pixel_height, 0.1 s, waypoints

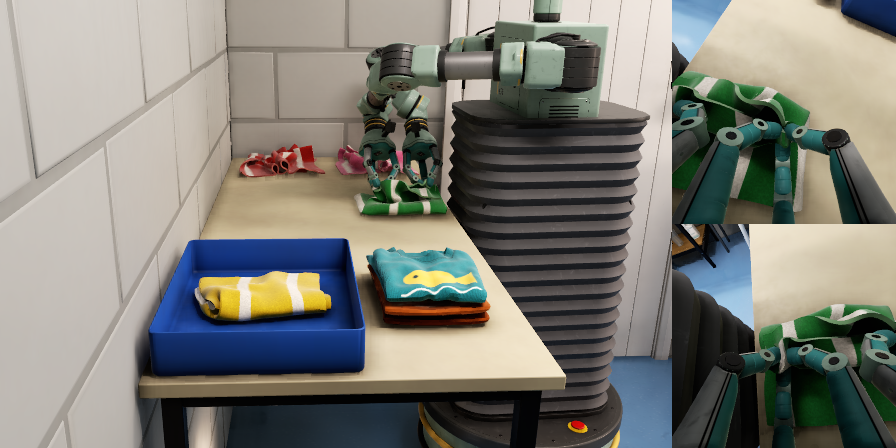R 226 443 1663, 8 71 -70, -74 52 43, 5, tips 0 -10 145, 8 5 142, -11 5 141. L 111 443 1656, 3 71 -70, -65 -52 -55, 5, tips 0 9 144, 11 -5 142, -8 -7 142. Base. Camera 506, 0 31 95, 100 -1 0

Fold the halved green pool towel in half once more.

R424183063501500500523t500528480i470483472m531483474 L378184063500500500523t500473480i470516474m529519473 B500499500
